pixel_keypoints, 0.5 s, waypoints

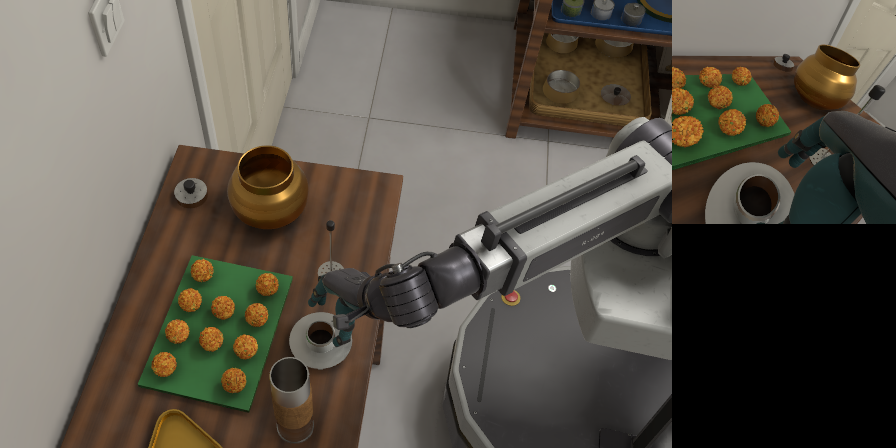R -13 156 1303, -28 67 69, -42 -73 54, 66, tips 15 7 122, 23 89 123, 6 88 123, -9 31 79, -18 33 70. Camera 1219, 0 -58 -81

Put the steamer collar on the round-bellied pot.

R504594521493686523475635517t500506500i500492500m500491500r500500499l500500500
